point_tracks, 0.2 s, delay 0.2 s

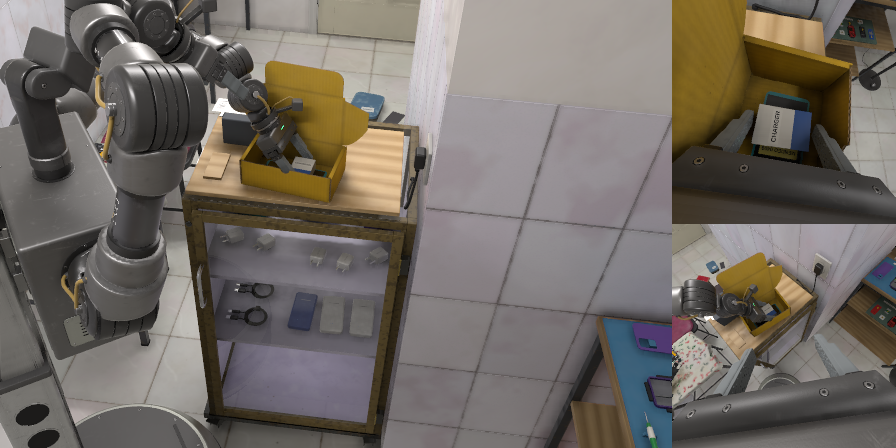R -197 -242 1155, 42 29 86, 78 37 -51, 82. L -82 -135 1574, 55 72 41, -27 62 -73, 82. Base. Camera 1970, 5 -75 -66
0: (178.2, 47.6, 1.051)
1: (201.5, 75.7, 1.180)
2: (242.0, 91.4, 1.129)
10: (270.0, 125.9, 1.525)
11: (293.5, 178.1, 1.536)
12: (306.7, 153.8, 1.612)
base: (0.000, 0.000, 0.000)

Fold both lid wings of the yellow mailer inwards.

0: (213.1, 58.0, 1.090)
1: (224.4, 84.4, 1.218)
2: (268.5, 96.4, 1.179)
10: (265.5, 110.0, 1.495)
11: (289.9, 162.4, 1.511)
12: (302.2, 140.2, 1.580)
